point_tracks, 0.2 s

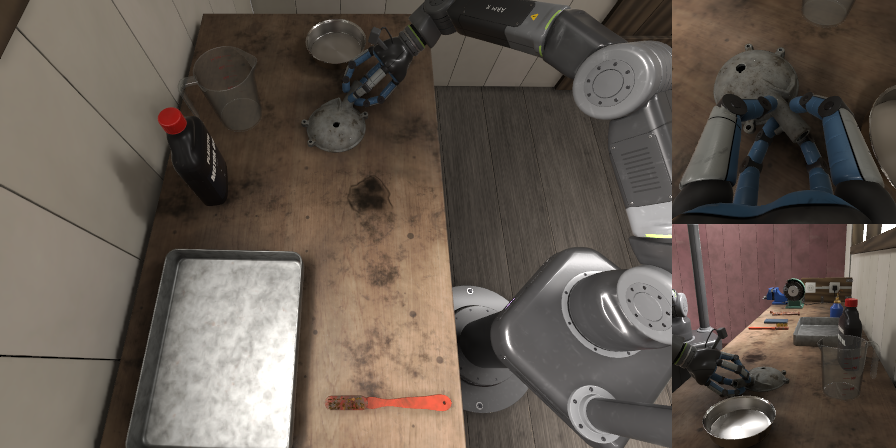R 42 -301 834, -73 54 42, 9 -54 84, 27, tips 0 -22 147, 20 0 146, -1 22 147, -17 0 145. Camera 696, -2 -37 -93
0: (394.3, 55.2, 0.784)
1: (352.6, 95.7, 0.814)
2: (353.5, 91.0, 0.854)
3: (0.000, -0.022, 0.147)
4: (0.020, 0.000, 0.146)
5: (-0.001, 0.022, 0.147)
6: (-0.017, 0.000, 0.145)

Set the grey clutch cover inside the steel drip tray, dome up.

0: (394.6, 50.6, 0.769)
1: (352.2, 91.0, 0.807)
2: (352.9, 88.0, 0.833)
3: (0.000, -0.009, 0.142)
4: (0.005, -0.001, 0.139)
5: (0.000, 0.004, 0.139)
6: (-0.005, 0.000, 0.140)
